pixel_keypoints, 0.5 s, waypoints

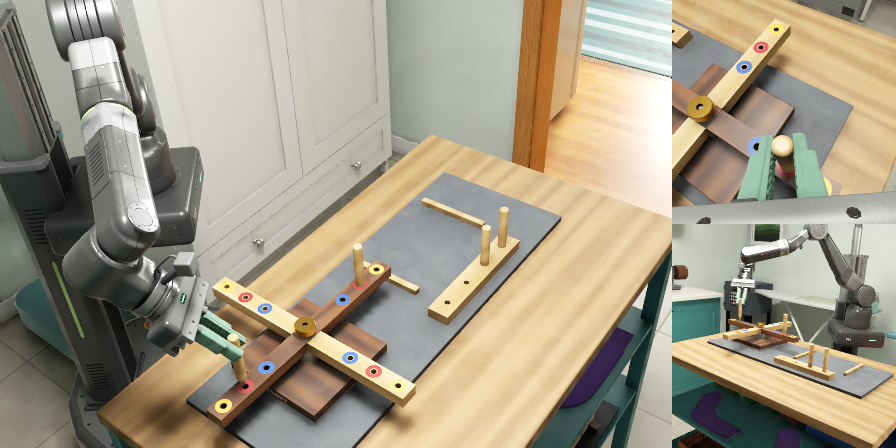R -144 173 1142, 73 56 39, -7 63 -77, 14. Camera 1013, -8 -77 -63

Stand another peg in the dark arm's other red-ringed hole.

R331616502402669500399693503
